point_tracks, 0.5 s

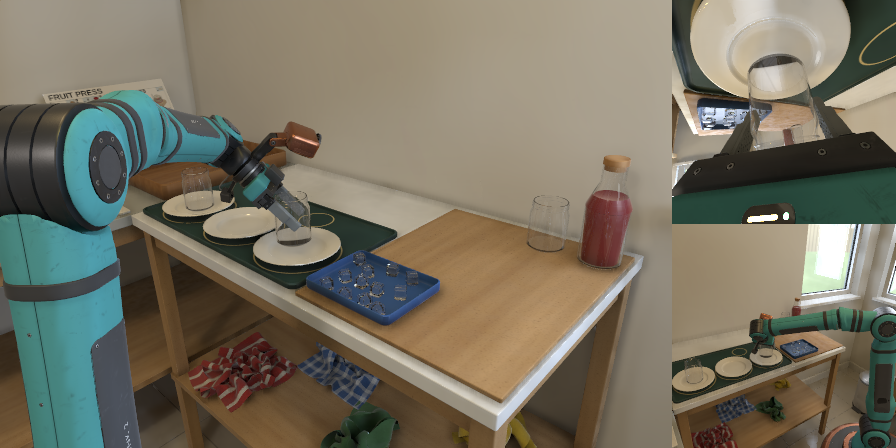R -84 -16 1081, 70 67 25, 5 -40 92, 76. Camera 500, -4 -92 -40
0: (253.6, 176.2, 1.050)
1: (292.6, 224.5, 1.037)
2: (298.0, 207.2, 1.125)

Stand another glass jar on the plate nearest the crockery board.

0: (256.9, 185.3, 1.058)
1: (295.8, 232.4, 1.049)
2: (300.5, 216.4, 1.128)
